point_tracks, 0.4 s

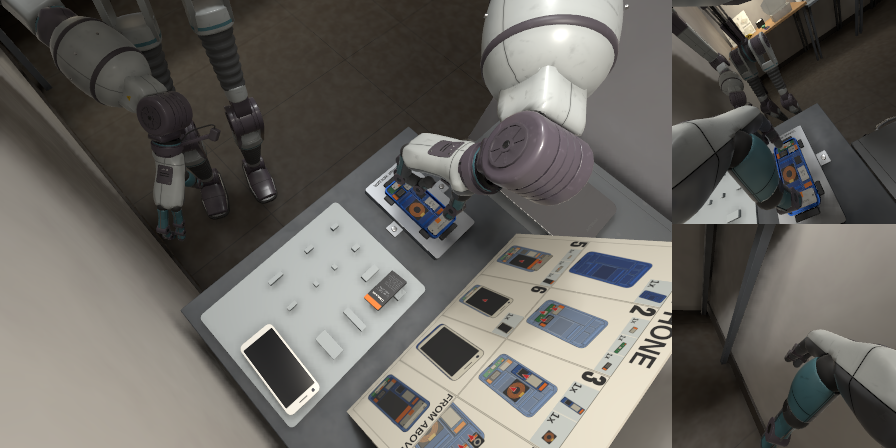R -370 -38 976, -4 38 92, -21 90 -38, 119, tips 21 -14 152, 30 130 154, 6 130 154. L 150 -52 660, 4 45 89, 73 60 -33, 53, tips 22 -7 153, 21 -107 154, 9 -54 93. Base. Camera 1482, 5 -38 -93
0: (170.2, 185.4, 0.865)
1: (196.6, 183.9, 1.003)
2: (176.6, 233.2, 0.950)
3: (0.021, -0.014, 0.152)
4: (0.030, 0.130, 0.154)
5: (0.006, 0.130, 0.154)
10: (438.4, 147.8, 0.553)
11: (441.9, 204.6, 0.648)
12: (407.0, 179.8, 0.672)
13: (0.022, -0.007, 0.153)
14: (0.021, -0.107, 0.154)
15: (0.009, -0.054, 0.093)
base: (0.000, 0.000, 0.000)

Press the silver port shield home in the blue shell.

0: (170.3, 185.6, 0.865)
1: (196.6, 184.0, 1.003)
2: (176.7, 233.3, 0.950)
5: (0.006, 0.130, 0.155)
10: (437.5, 151.7, 0.560)
11: (441.0, 207.2, 0.655)
12: (406.6, 182.6, 0.679)
13: (0.021, -0.007, 0.153)
14: (0.021, -0.108, 0.154)
15: (0.009, -0.054, 0.092)
